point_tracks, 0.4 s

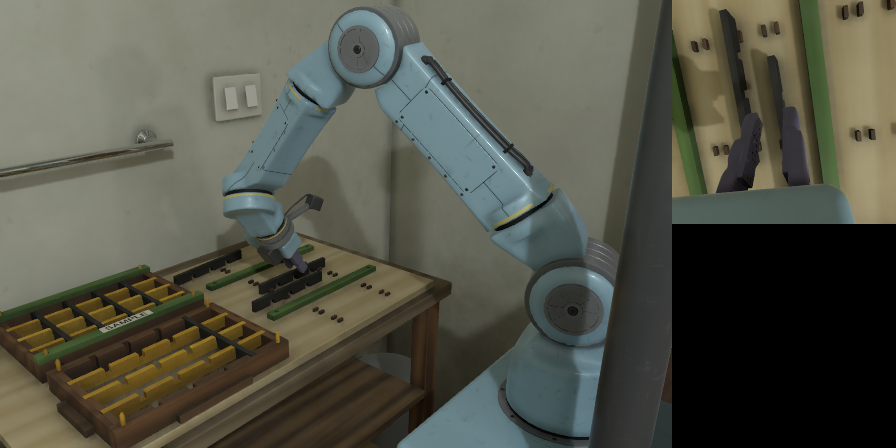R -69 76 1079, 38 63 68, 76 21 -61, 21. Base. Camera 500, -1 -94 -33
0: (268.3, 223.5, 0.997)
1: (290.1, 261.2, 1.092)
2: (306.0, 266.8, 1.067)
base: (0.000, 0.000, 0.000)

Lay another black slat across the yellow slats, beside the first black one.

0: (268.7, 226.9, 1.001)
1: (290.7, 264.4, 1.095)
2: (306.4, 270.1, 1.070)
